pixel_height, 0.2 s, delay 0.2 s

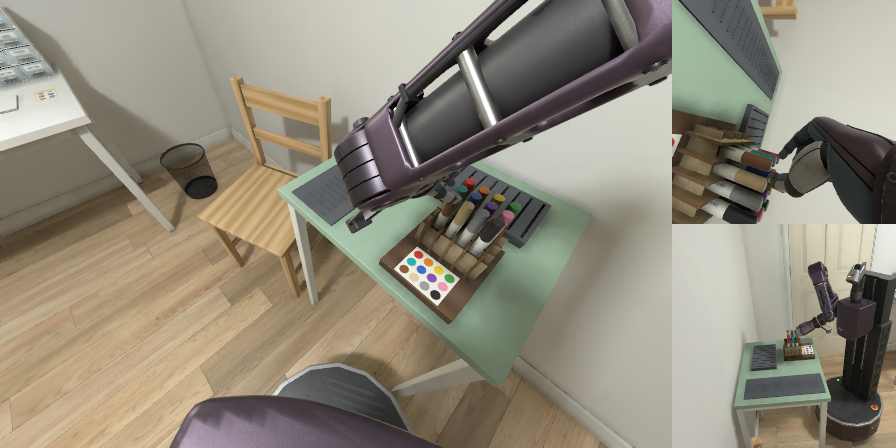R 172 251 261, 79 61 -2, 4 -2 100, 11, tips 13 23 104, 13 56 105, 5 37 61, -8 34 55, -18 33 49. Base. Camera 410, 0 79 61, 100 0 0

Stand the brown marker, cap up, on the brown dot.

R445129255500500500514t500490500i500509500m500500501r500500500l500499501 B500500500
